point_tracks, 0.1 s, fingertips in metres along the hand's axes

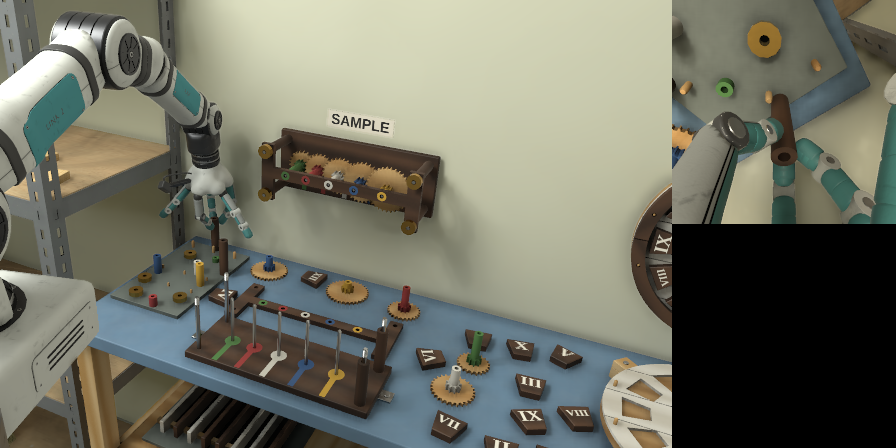R -282 -8 1386, 0 84 54, 38 -50 78, 15, tips 0 -15 147, 111 -36 131, 9 12 147, -10 14 147, -113 -37 129. Base. Camera 688, 6 -90 -43
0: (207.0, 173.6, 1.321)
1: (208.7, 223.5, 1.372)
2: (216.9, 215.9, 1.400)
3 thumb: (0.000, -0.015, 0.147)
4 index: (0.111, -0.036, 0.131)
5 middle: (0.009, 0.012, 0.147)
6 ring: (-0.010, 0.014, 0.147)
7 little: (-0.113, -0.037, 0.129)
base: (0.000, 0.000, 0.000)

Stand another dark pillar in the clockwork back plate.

0: (206.5, 170.5, 1.317)
1: (210.0, 218.9, 1.374)
2: (214.8, 214.6, 1.390)
3 thumb: (0.000, 0.001, 0.137)
4 index: (0.106, -0.034, 0.135)
5 middle: (0.001, 0.000, 0.138)
6 ring: (-0.002, 0.003, 0.139)
7 little: (-0.107, -0.035, 0.134)
